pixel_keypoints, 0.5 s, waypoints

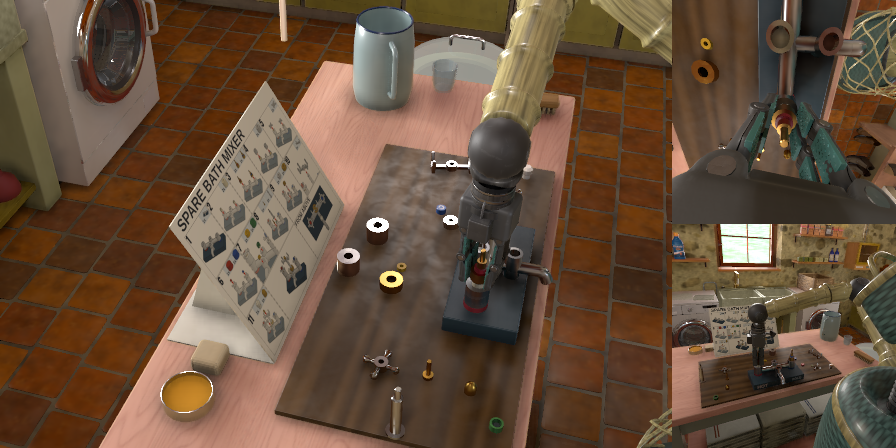R 228 69 1352, 0 76 65, 88 31 -36, 28. Base. Camera 1925, 0 -76 -65

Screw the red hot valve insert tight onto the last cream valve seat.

R652484504637566500648573508 B500500500
